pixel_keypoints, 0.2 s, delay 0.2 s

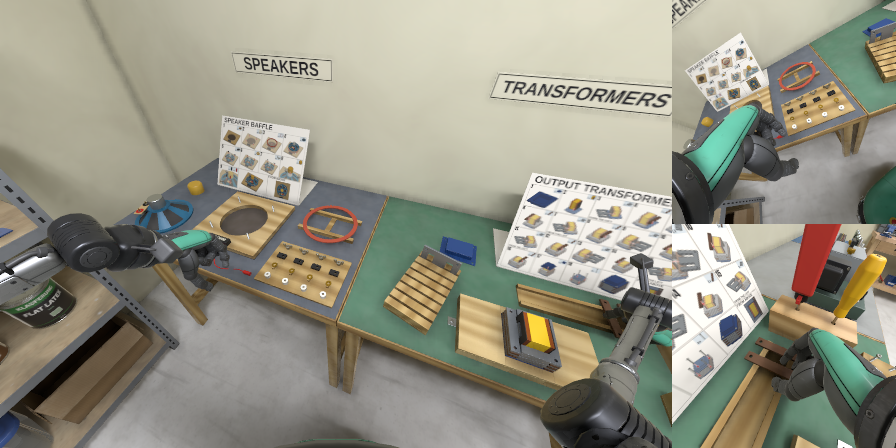R 713 236 628, 11 38 92, 96 21 -20, 13, tips 15 27 125, 15 67 125, 6 44 74, -10 40 66, -22 39 60. L -245 101 511, 17 75 64, -26 66 -71, 26, tips 15 -18 125, 15 -75 126, 6 -43 74, -10 -40 66, -22 -39 60. Base. Head 0 42. Camera 649, 0 -74 -68

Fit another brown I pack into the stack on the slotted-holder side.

R832632511771634510791641504t500500500i499500500m500500501l501500500 L347508499374583504386561495t500500500i500500500m500500500r500500500l500500500 B500500500
